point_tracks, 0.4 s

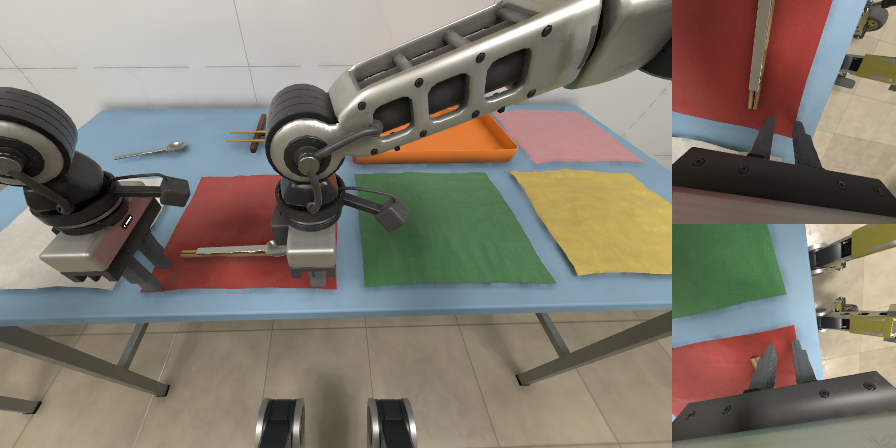R -26 64 368, 0 66 75, 3 75 -66, 22. L -254 68 364, 0 66 75, 3 75 -66, 25. Base. Head 0 49. Camera 344, 0 -66 -75
0: (311.4, 209.3, 0.278)
1: (317.3, 255.9, 0.382)
2: (316.8, 281.6, 0.354)
10: (95.4, 212.7, 0.274)
11: (147.6, 286.0, 0.350)
12: (161.5, 258.0, 0.379)
base: (0.000, 0.000, 0.000)
head: (0.000, 0.849)

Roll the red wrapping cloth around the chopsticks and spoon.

0: (312.0, 218.4, 0.285)
1: (317.6, 261.7, 0.389)
2: (317.1, 287.4, 0.361)
10: (103.0, 218.7, 0.284)
11: (152.2, 288.6, 0.360)
12: (165.4, 261.2, 0.389)
head: (-0.001, 0.850)
